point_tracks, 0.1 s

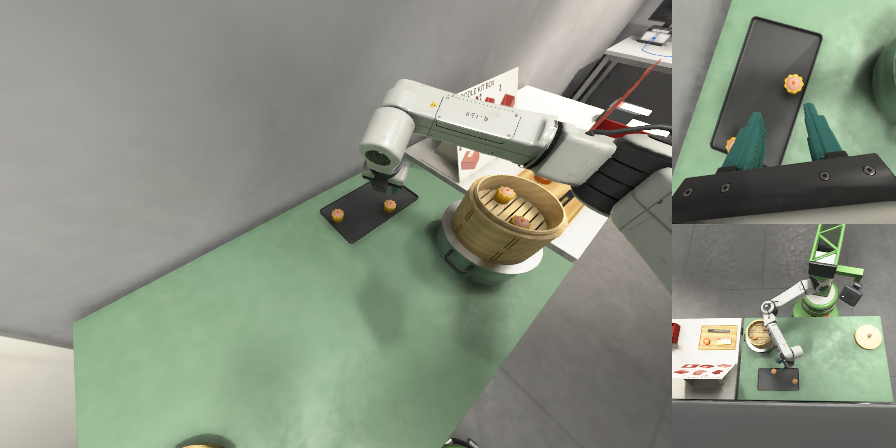R 132 -103 597, 21 18 96, 91 32 -26, 45. Base. Head -24 52. Camera 577, 0 -61 -79
0: (384.4, 165.1, 0.482)
1: (372.7, 180.9, 0.606)
2: (396.3, 187.7, 0.589)
base: (0.000, 0.000, 0.000)
head: (-0.417, 0.909)

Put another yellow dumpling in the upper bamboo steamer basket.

0: (362.7, 173.7, 0.509)
1: (355.8, 187.1, 0.633)
2: (377.8, 194.2, 0.616)
head: (-0.415, 0.910)
